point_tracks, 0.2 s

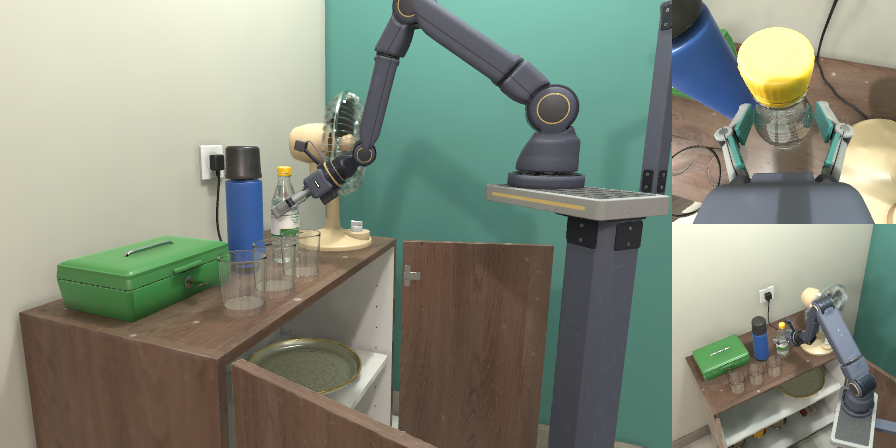R -124 -33 1054, -81 54 23, 15 -18 97, 78. Camera 1080, 0 -98 -18
0: (323.2, 179.0, 1.026)
1: (274.8, 211.8, 1.006)
2: (286.2, 205.2, 1.101)

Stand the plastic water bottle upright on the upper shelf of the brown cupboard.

0: (323.1, 179.0, 1.026)
1: (276.0, 211.0, 1.016)
2: (285.1, 205.8, 1.091)
